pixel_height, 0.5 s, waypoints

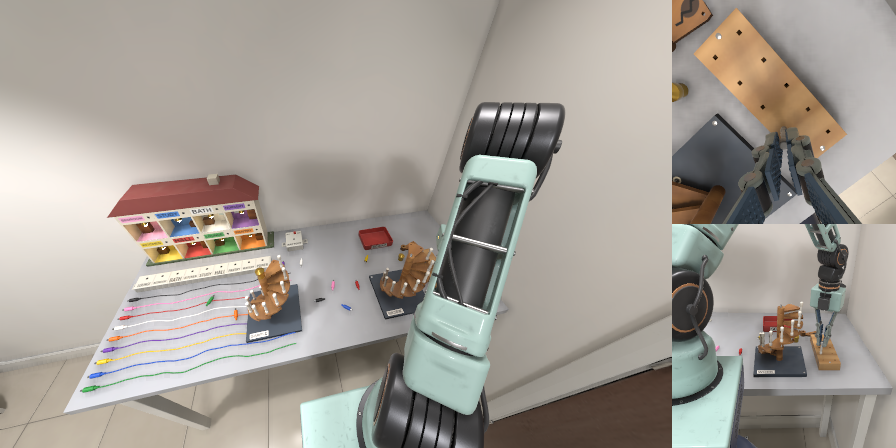R 366 647 481, 0 100 0, 97 0 -26, 8. Base. Camera 729, 0 67 74, 100 0 0

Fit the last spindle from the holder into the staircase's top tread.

R441240225500500500492 B500500500
